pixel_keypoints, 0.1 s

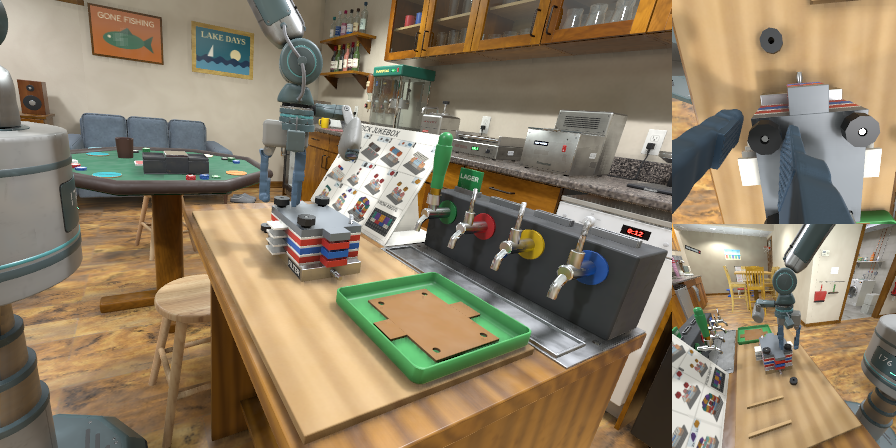R -89 -50 704, -10 95 30, 99 6 15, 41. Camera 295, 10 -95 -30

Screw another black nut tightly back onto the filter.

R458370512440462492466459531
